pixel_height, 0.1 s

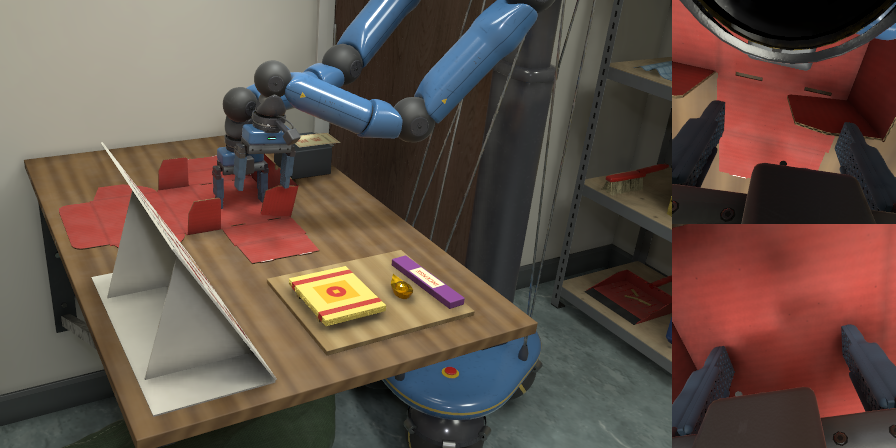R -182 723 1563, 0 100 0, -90 0 -44, 92. L -125 640 1473, -8 100 -4, 89 9 45, 94. Base. Camera 738, 2 44 90, 100 -5 0

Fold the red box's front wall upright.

R241203001500500499501 L256188084499500501501 B500500500
